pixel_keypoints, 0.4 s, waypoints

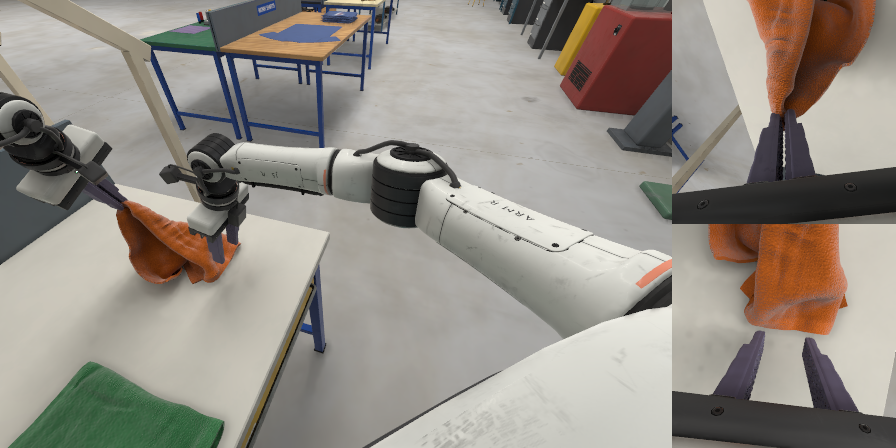R -253 56 625, -23 62 75, 30 -69 66, 46. L -463 -47 578, -18 33 93, -27 89 -37, 4. Base. Head -24 46. Camera 1362, 0 -70 -72

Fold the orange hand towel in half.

R384501501376562504391533497 L239451532270489526275478522 B500500500
